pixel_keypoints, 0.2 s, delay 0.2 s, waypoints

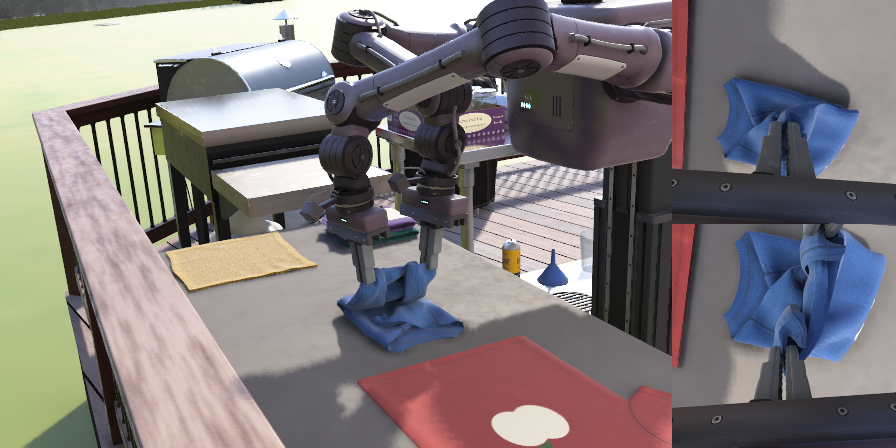R 159 64 1321, -6 97 25, -68 -22 70, 4. L 49 85 1277, 16 93 34, -58 -19 80, 5. Base. Camera 1375, -7 -95 -30

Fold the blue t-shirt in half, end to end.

R596451503594554504586550501 L516473503522570504533576501 B500498500
